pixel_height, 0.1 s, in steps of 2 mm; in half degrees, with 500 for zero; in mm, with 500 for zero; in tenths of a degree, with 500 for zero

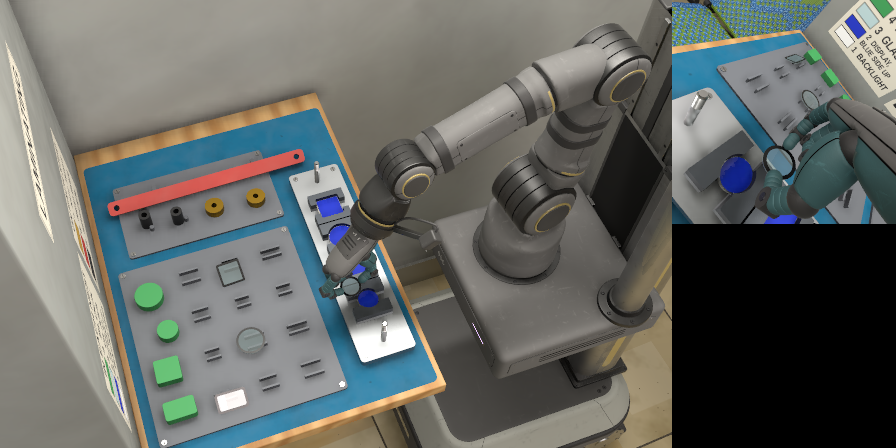R 19 1112 627, 8 100 -2, -86 6 -51, 15, tips 14 20 91, 14 58 92, 6 38 54. Base. Camera 1980, 0 83 55, 100 0 0

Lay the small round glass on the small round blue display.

R360289433503519508485t500502499i500496499m500500500 B500500500
